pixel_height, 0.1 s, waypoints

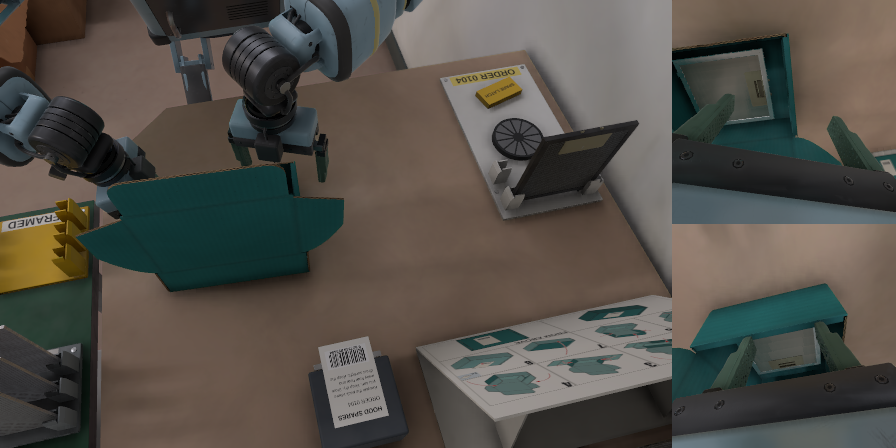R -295 704 434, 27 96 4, -16 0 99, 70. L -81 623 456, 3 100 3, 98 -3 -19, 110. Base. Camera 799, 0 87 50, 100 0 0

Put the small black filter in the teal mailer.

R159209087499501501499 L317145212504527498500 B500500500
